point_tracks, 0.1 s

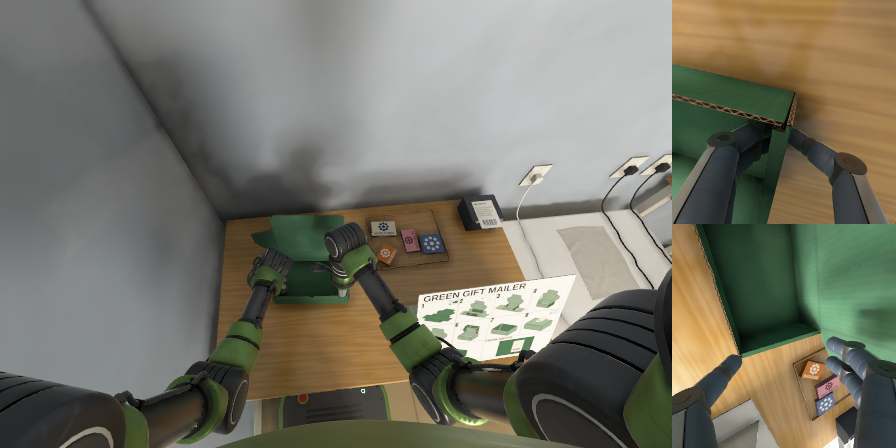R 22 144 920, 2 16 99, 6 -99 16, 92, tips 0 -56 146, 12 54 147, -12 54 147. L -199 214 1025, 14 43 89, -98 17 8, 5, tips 0 11 143, 12 -10 146, -12 -12 145. Base. Camera 1022, 0 -51 -86
0: (342.5, 271.3, 0.801)
1: (341.4, 290.7, 0.911)
2: (343.4, 252.5, 0.929)
3: (0.000, -0.056, 0.146)
4: (0.012, 0.054, 0.147)
5: (-0.012, 0.054, 0.147)
10: (262.0, 277.8, 0.918)
11: (271.3, 288.2, 1.026)
12: (278.5, 287.1, 1.024)
13: (0.000, 0.011, 0.143)
14: (0.012, -0.010, 0.146)
15: (-0.012, -0.012, 0.145)
base: (0.000, 0.000, 0.000)

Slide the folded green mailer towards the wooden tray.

0: (343.0, 272.1, 0.799)
1: (341.8, 291.4, 0.909)
2: (343.9, 252.9, 0.926)
10: (262.3, 278.6, 0.916)
11: (272.2, 288.9, 1.023)
12: (278.1, 287.9, 1.022)
13: (0.000, 0.003, 0.140)
14: (0.012, 0.000, 0.141)
15: (-0.012, -0.005, 0.143)
base: (-0.001, 0.000, 0.000)
